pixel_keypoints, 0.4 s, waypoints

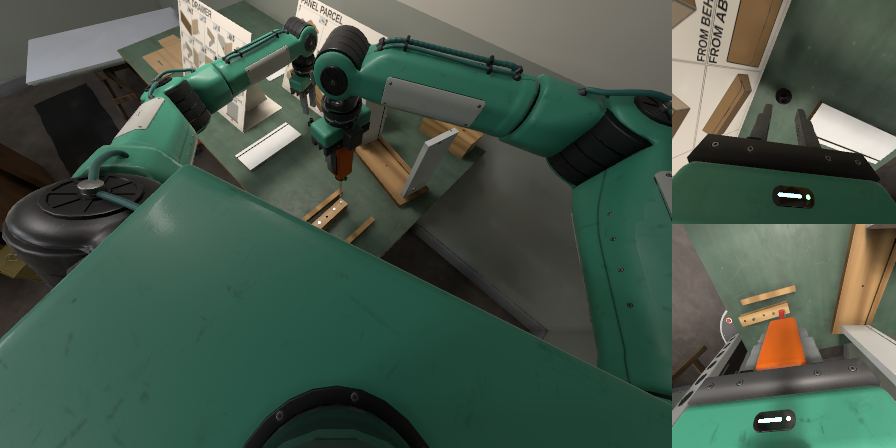R 10 -145 515, 1 42 91, 77 -58 26, 42. L -94 -414 790, 1 42 91, -50 79 -36, 34. Base. Head 28 65. Camera 619, 0 -42 -91

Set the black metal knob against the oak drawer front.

R504338498495413501512396496 L470295564470348556478335555 B500500500 E501500
